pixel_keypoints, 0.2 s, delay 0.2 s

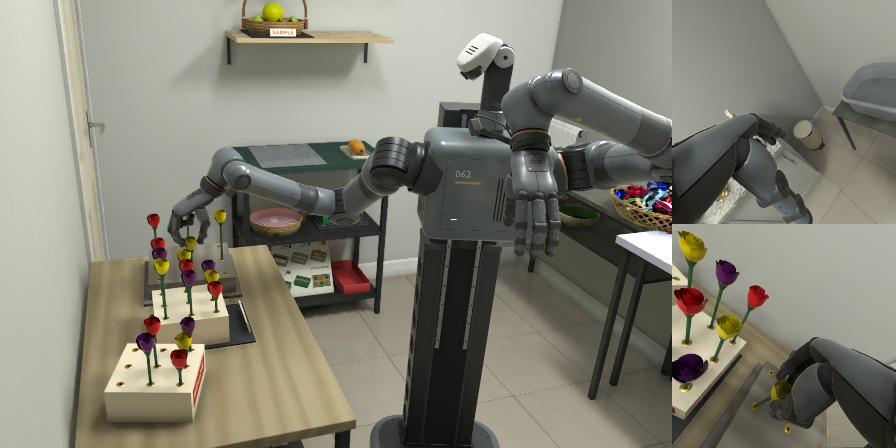R -375 40 1582, -4 92 38, -96 6 -26, 29, tips 17 23 123, 25 68 125, 6 68 125, -13 40 64. L 301 15 1018, -4 92 39, 1 -39 92, 96, tips 17 13 122, 29 -106 123, 6 -107 125, -18 -107 121. Base. Camera 828, 4 -92 -39

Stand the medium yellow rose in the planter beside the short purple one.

R351431488360497487347498490t501508499i500496499m500495499r500500495 L691409500 B500500500
